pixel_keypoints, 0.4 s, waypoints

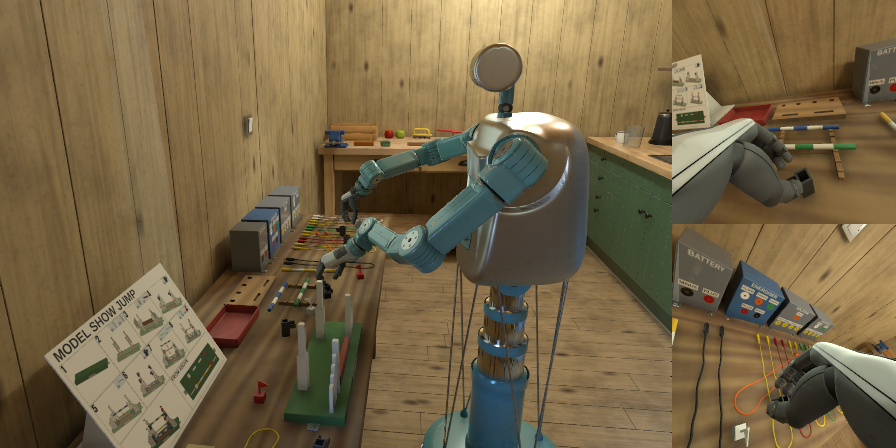R 53 -16 1925, 1 95 30, -60 -23 76, 20, tips 15 29 124, 21 64 126, 4 64 126. L -22 169 1621, -16 73 66, 92 -13 36, 27, tips 15 -26 124, 21 -68 126, 4 -68 126. Base. Camera 725, -1 -95 -30

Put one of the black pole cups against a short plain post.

R513446500517494498509491502t500500500i500500500m500501500 L498540500497578499486581501t500500500i501500500m500500500 B500500500
